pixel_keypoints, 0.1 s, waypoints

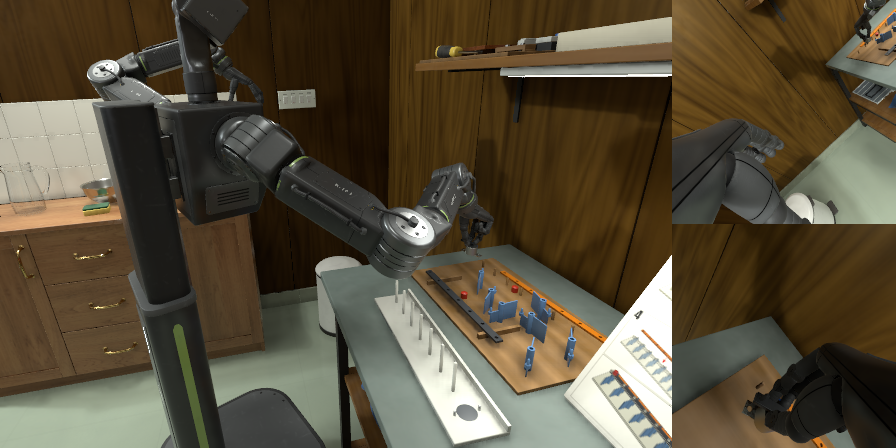R 343 42 972, 4 93 37, 87 -21 44, 7, tips 12 28 105, 20 46 105, 5 49 105, -8 35 49, -18 34 44. L -294 -386 1236, 4 93 36, -98 10 -15, 81, tips 13 10 103, 18 -89 104, 3 -90 105, -11 -90 102, -24 -88 86. Camera 1310, -4 -93 -36

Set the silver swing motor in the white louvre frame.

R638458458630528463636526458t501507498i498494498m500498499r500499501l500500500 L404261500t500500500
